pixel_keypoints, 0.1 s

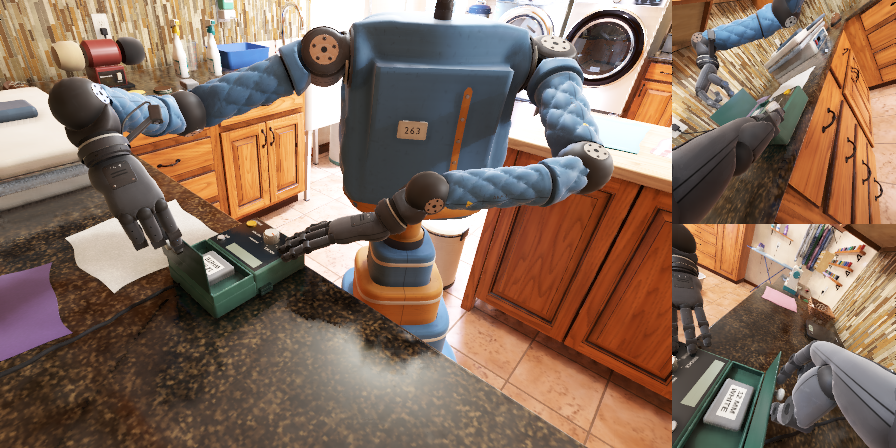R -258 26 594, 11 78 61, 58 45 -68, 14, tips 17 25 123, 25 68 125, 6 44 75, -13 40 66. L 0 77 744, -25 82 51, 97 21 14, 28, tips 58 -103 74, 33 -142 98, 6 -153 101, -22 -144 97. Camera 479, 4 -84 -53

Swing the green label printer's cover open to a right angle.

R296422499327514502334532496t500500500i500501501m500500500r500500500 L516485505509566504492562508i500501501m500514513r501500500
